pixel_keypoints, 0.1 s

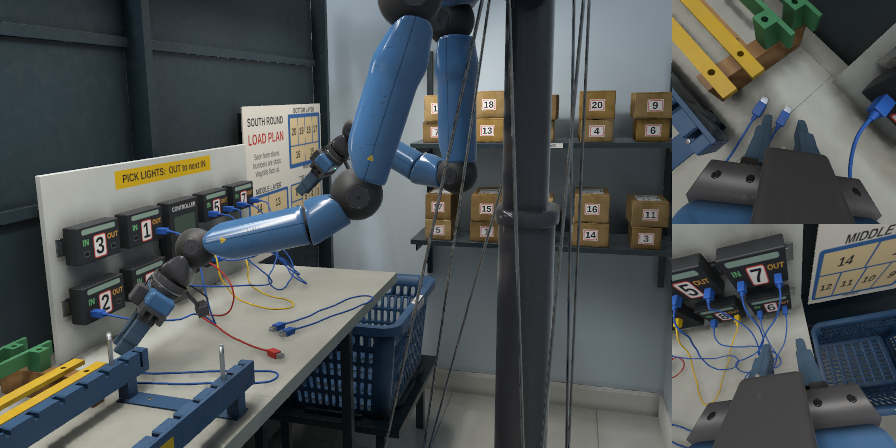R -90 -100 1861, -65 67 36, 33 -18 93, 34. L -396 225 1223, -59 81 -6, -32 -17 93, 34. Base. Camera 495, -3 -98 -19

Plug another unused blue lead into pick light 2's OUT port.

R495401500 L320620500282689502282707498 B500500500
